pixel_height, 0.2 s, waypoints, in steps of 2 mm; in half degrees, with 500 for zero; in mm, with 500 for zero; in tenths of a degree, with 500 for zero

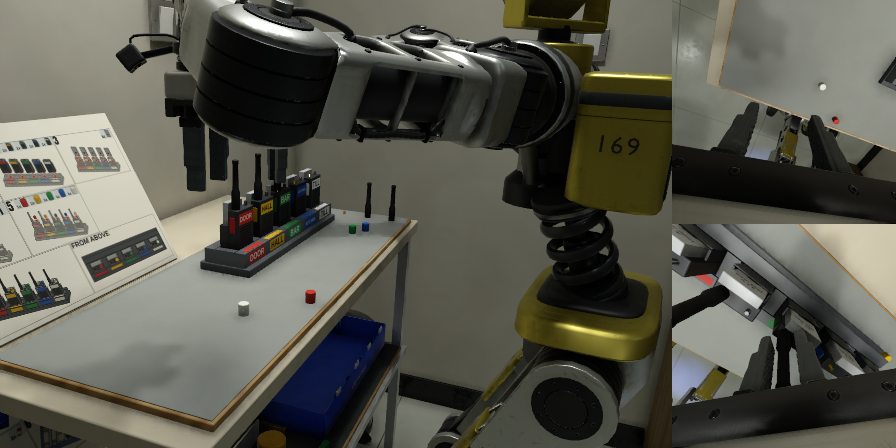R -108 225 1093, 0 100 0, -49 0 87, 24. L -148 141 668, 0 100 0, 20 0 98, 54. Base. Camera 1180, 1 28 96, 100 -4 0

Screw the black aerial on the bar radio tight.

R276174477500440500500 L207174519 B500500500
